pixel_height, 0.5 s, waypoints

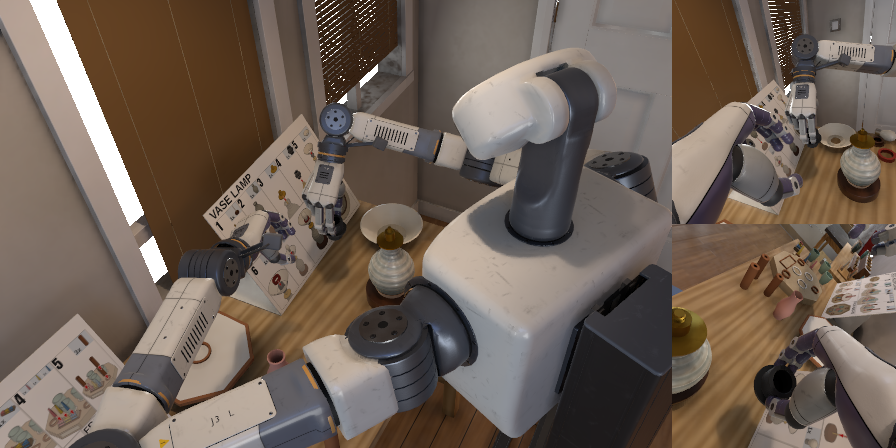R -82 864 951, 0 100 0, -38 0 -93, 31, tips 15 23 124, 24 70 126, 6 68 125, -10 42 56, -22 42 51. L -153 734 756, 46 81 36, 14 33 -93, 36, tips 15 -21 124, 24 -73 126, 6 -72 125, -10 -40 66, -21 -39 60. Base. Camera 1066, -6 67 74, 100 9 0

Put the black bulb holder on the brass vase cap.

R353199278499511500485t502522494i498489497m501490496r499501499l501499500 L286244332500500500499t500501500i500500500m500500500r500500499l500500500 B500500500
